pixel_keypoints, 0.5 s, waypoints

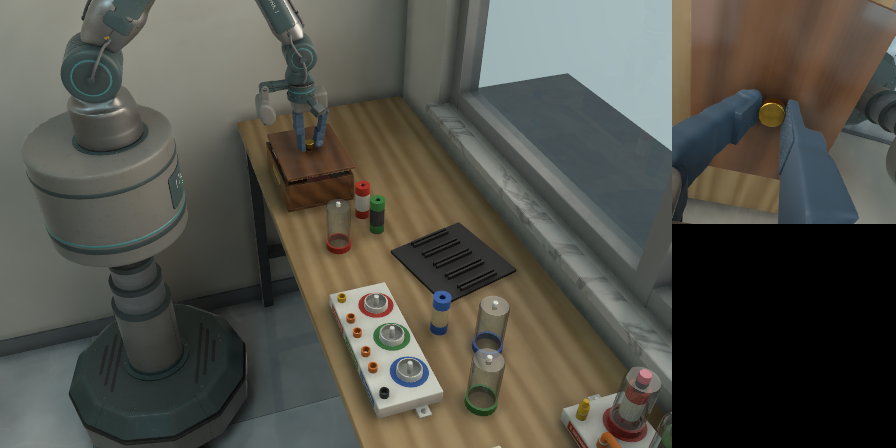R -81 -201 1684, 2 79 62, -95 20 -23, 24. Base. Camera 1000, -1 -79 -62

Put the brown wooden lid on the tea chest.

R463326505470387503462390506 B500500500
